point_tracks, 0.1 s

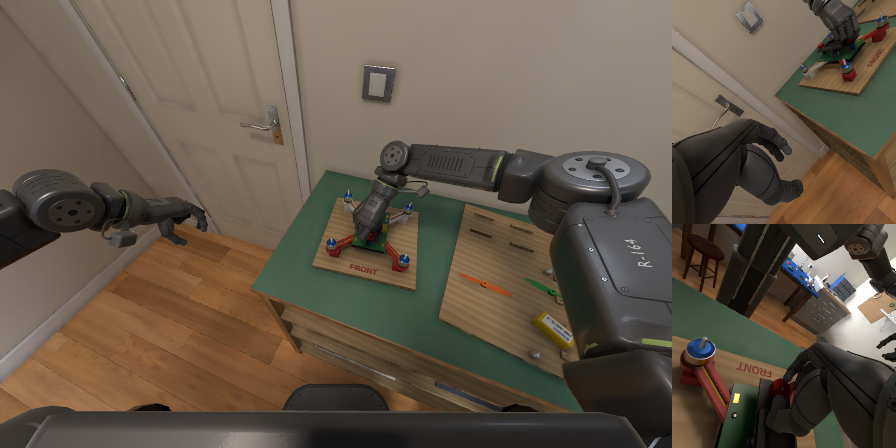R 88 30 586, 0 64 77, -67 57 -47, 11, tips 14 23 91, 15 55 92, 6 37 62, -8 33 56, -18 32 50. L -315 21 490, 0 64 77, -50 67 -56, 32, tips 13 -17 104, 20 -62 105, 5 -62 105, -8 -34 55, -18 -32 50. Base. Head 0 50. Camera 562, 0 -64 -77
0: (374.6, 201.6, 0.494)
1: (371.9, 230.9, 0.593)
2: (364.9, 237.9, 0.579)
3: (0.014, 0.023, 0.091)
4: (0.015, 0.055, 0.092)
5: (0.006, 0.037, 0.062)
6: (-0.008, 0.033, 0.056)
7: (-0.018, 0.032, 0.050)
10: (157.6, 191.6, 0.398)
11: (180.3, 241.1, 0.476)
12: (200.8, 224.6, 0.505)
13: (0.013, -0.017, 0.104)
14: (0.020, -0.062, 0.105)
15: (0.005, -0.062, 0.105)
16: (-0.008, -0.034, 0.055)
17: (-0.018, -0.032, 0.050)
base: (0.000, 0.000, 0.000)
head: (0.002, 0.871)

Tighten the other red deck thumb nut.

0: (375.0, 201.4, 0.495)
1: (372.3, 233.1, 0.590)
2: (365.5, 235.4, 0.585)
3: (0.015, 0.032, 0.086)
4: (0.016, 0.043, 0.086)
5: (0.006, 0.037, 0.059)
6: (-0.008, 0.033, 0.054)
7: (-0.018, 0.033, 0.049)
10: (157.8, 191.5, 0.398)
11: (180.4, 241.1, 0.476)
12: (200.9, 224.5, 0.505)
14: (0.020, -0.061, 0.105)
16: (-0.008, -0.034, 0.056)
17: (-0.018, -0.032, 0.049)
